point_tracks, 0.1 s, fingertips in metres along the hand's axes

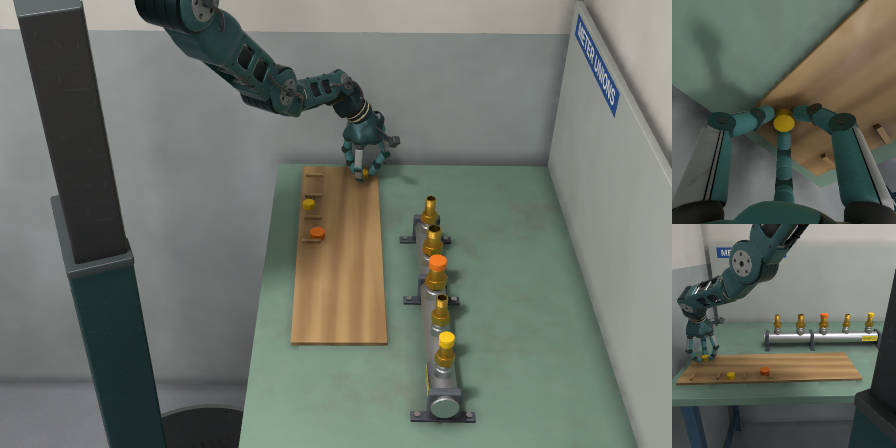R 63 -123 2032, 0 80 60, -96 17 -23, 28, tips 0 -22 152, 19 11 153, -20 11 153. Base. Camera 1960, 0 -80 -60
0: (363.1, 126.4, 1.960)
1: (371.7, 169.2, 2.037)
2: (352.2, 172.3, 2.026)
3 thumb: (0.000, -0.022, 0.152)
4 index: (0.019, 0.011, 0.153)
5 middle: (-0.020, 0.011, 0.153)
base: (0.000, 0.000, 0.000)

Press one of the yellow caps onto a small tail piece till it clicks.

0: (363.0, 126.3, 1.960)
1: (367.7, 169.7, 2.035)
2: (356.1, 171.6, 2.029)
3 thumb: (0.000, -0.018, 0.152)
4 index: (0.014, 0.008, 0.153)
5 middle: (-0.016, 0.008, 0.153)
